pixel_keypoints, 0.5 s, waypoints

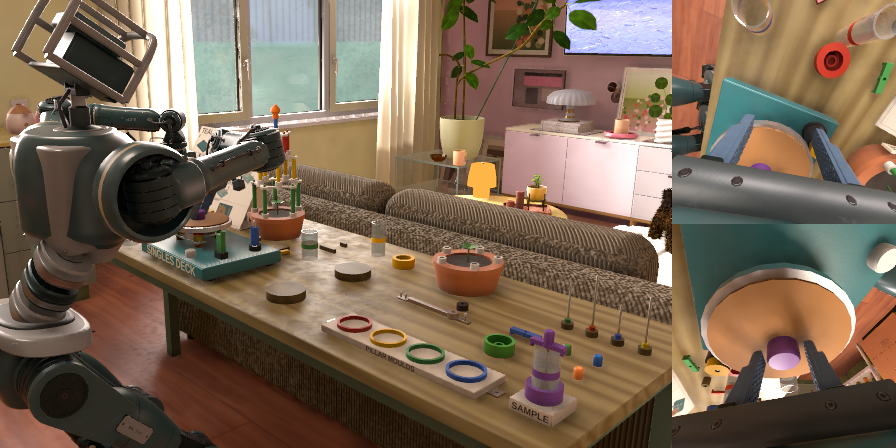R -361 -32 1801, -41 84 37, -32 25 -91, 48. L -434 -74 1872, 0 97 26, 64 -20 75, 70. Base. Camera 562, 0 -96 -26

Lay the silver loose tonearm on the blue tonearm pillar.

R387404494374462488368471485 B500500500
